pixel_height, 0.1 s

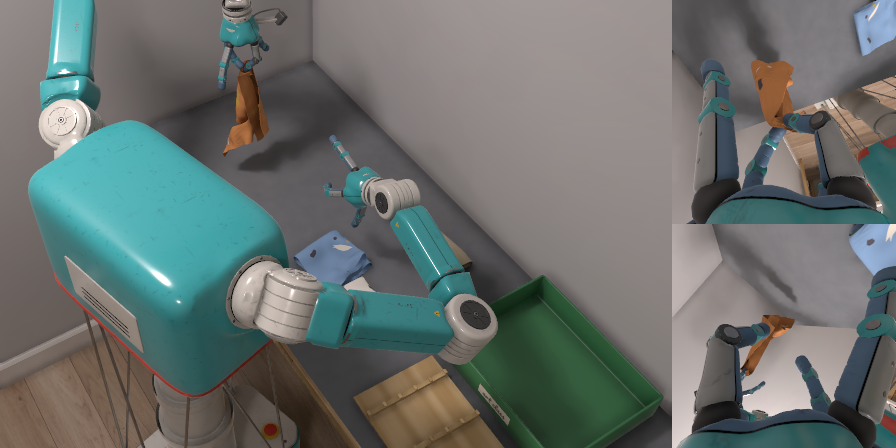R 35 1285 1222, -48 52 71, -84 -4 -54, 45, tips 0 -29 123, 96 0 108, 0 29 123, -95 0 109. L -176 1153 1431, 3 100 -5, 84 -5 -53, 0, tips 0 7 121, 81 0 120, 0 -5 119, -75 0 122. Base. Camera 1484, 1 76 65, 100 -2 0

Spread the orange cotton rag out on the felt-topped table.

R335175202508499504501t500500500i499500501m500501500r499500499 L251060352498493499500t500489493i504500497m500514491r499500500 B500500500
